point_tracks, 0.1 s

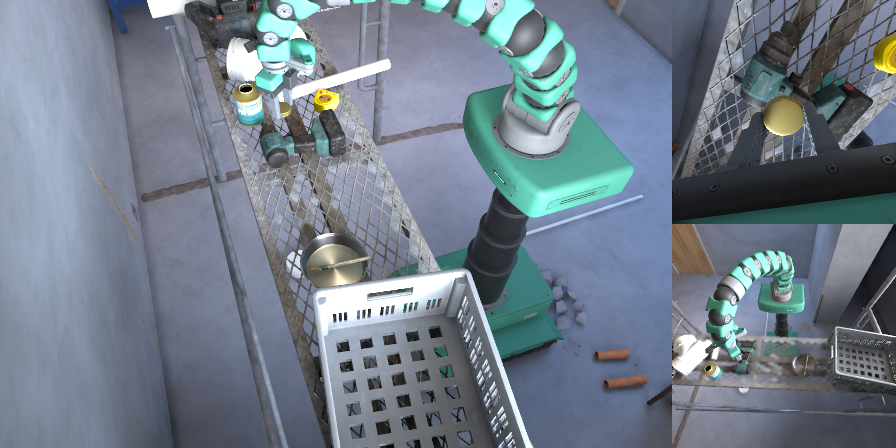R -130 -282 1319, 2 59 81, 50 -70 50, 42. Camera 1055, -2 -59 -81
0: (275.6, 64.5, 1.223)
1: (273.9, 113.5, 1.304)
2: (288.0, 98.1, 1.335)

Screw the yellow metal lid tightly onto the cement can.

0: (263.4, 53.4, 1.244)
1: (262.8, 100.7, 1.329)
2: (275.8, 88.6, 1.354)
